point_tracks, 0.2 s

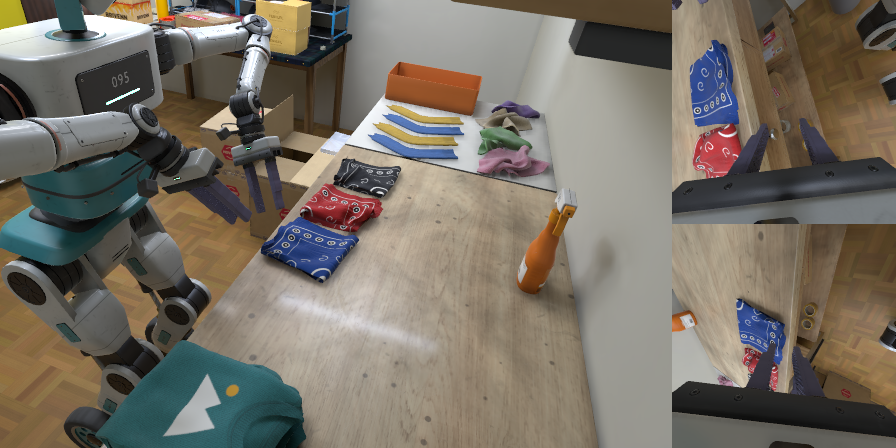R -200 -17 884, 51 55 66, -83 12 55, 30. L -169 -45 1106, 22 97 11, -82 12 57, 56. Base. Camera 1466, 9 -81 -58
0: (194.3, 178.0, 0.805)
1: (245.7, 213.0, 0.870)
2: (228.4, 216.1, 0.897)
10: (257.4, 159.0, 1.092)
11: (258.2, 207.4, 1.128)
12: (279.9, 203.1, 1.084)
base: (0.000, 0.000, 0.000)

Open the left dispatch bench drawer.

0: (194.3, 178.1, 0.805)
1: (245.7, 213.1, 0.870)
2: (228.4, 216.2, 0.897)
10: (257.4, 165.0, 1.115)
11: (260.7, 212.9, 1.143)
12: (279.8, 206.8, 1.095)
